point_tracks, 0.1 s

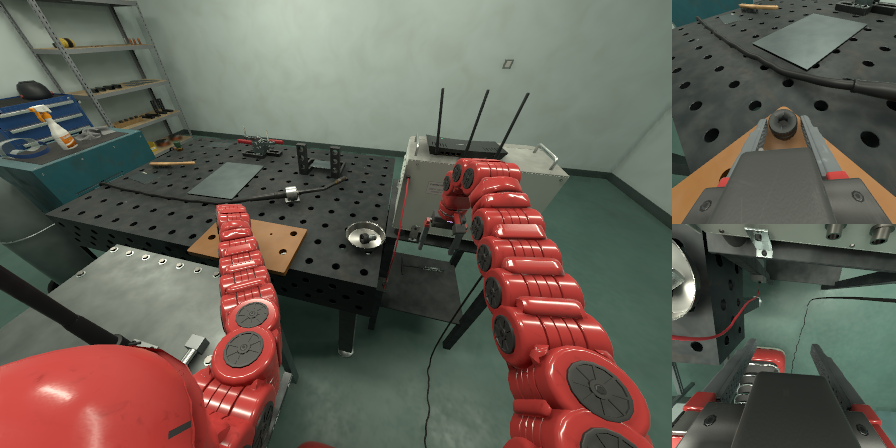R 316 77 710, 0 76 65, 97 17 -19, 80. L -455 -32 925, -49 0 87, 80 -39 45, 48. Camera 631, 0 -76 -66
0: (447.0, 218.2, 0.631)
1: (418.2, 244.4, 0.719)
2: (451.4, 250.4, 0.700)
10: (226.8, 214.3, 0.820)
11: (233.1, 212.1, 0.940)
12: (216.2, 218.3, 0.910)

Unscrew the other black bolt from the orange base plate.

0: (446.9, 218.5, 0.632)
1: (418.1, 244.6, 0.720)
2: (451.3, 250.6, 0.701)
10: (218.3, 216.3, 0.808)
11: (233.6, 213.0, 0.933)
12: (214.4, 217.1, 0.913)
